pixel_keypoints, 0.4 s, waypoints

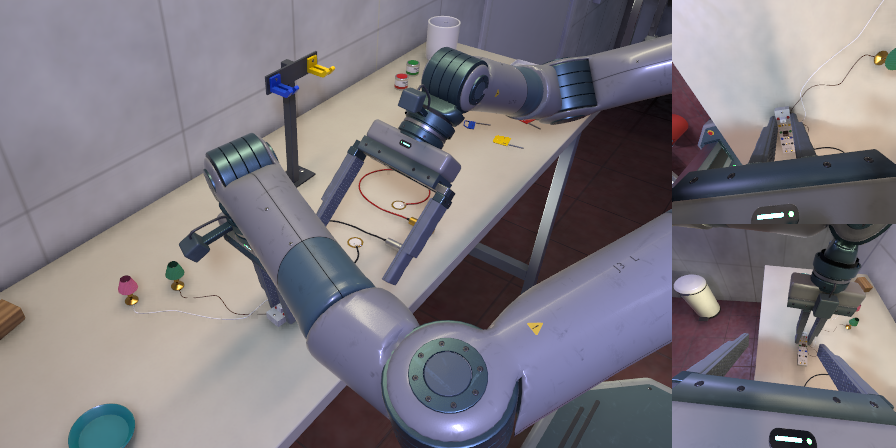R 24 33 805, -51 86 6, -70 -45 55, 128. L -73 118 861, 13 68 72, -70 -45 55, 24. Camera 654, 0 -77 -63

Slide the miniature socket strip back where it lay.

R563420500558576500479498500 L341622364370700369376718380
